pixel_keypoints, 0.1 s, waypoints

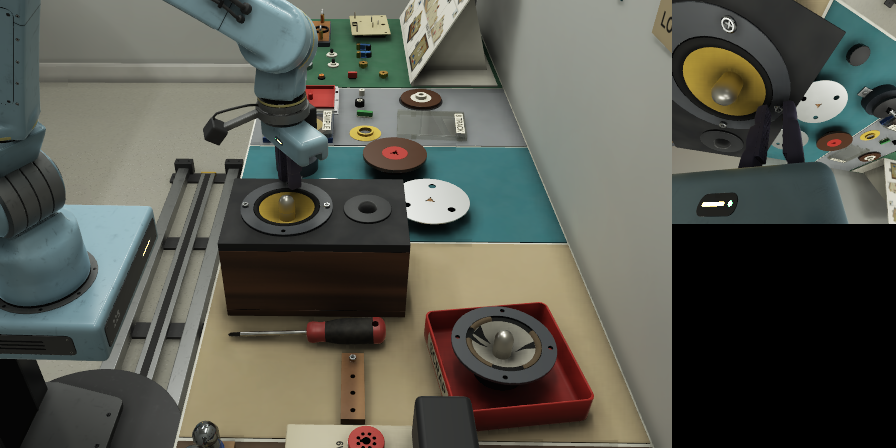R -68 -71 926, 1 80 60, -56 -49 66, 15. Base. Camera 641, -1 -80 -60

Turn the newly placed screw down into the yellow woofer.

R442306497461425507436423486 B500501500
